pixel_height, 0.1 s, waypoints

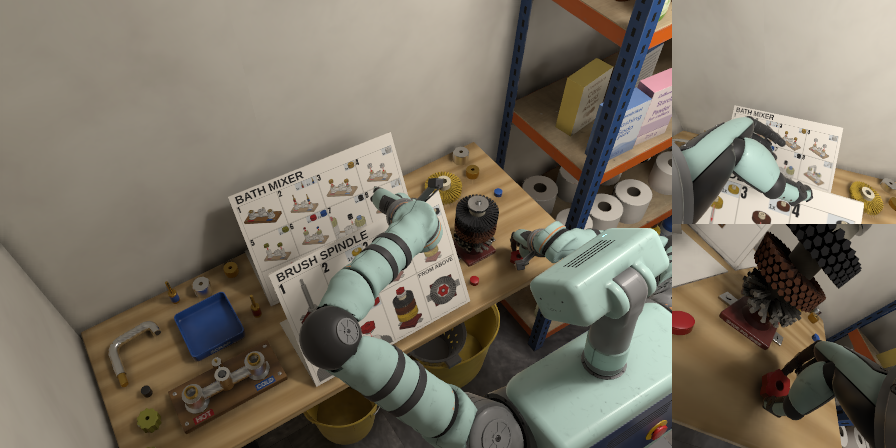R 338 1326 914, 0 100 -1, -28 0 96, 20, tips 13 17 104, 12 61 105, 5 38 53. L 39 998 852, 32 68 66, 90 0 -44, 41, tips 12 -3 105, 13 -76 106, 5 -36 63. Base. Camera 1347, -7 78 62, 100 9 0

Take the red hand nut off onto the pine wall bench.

R518255022500500500504t500497500i500503500m500500500 L396195349500500500501t500501500i500500500m500500500 B500500500
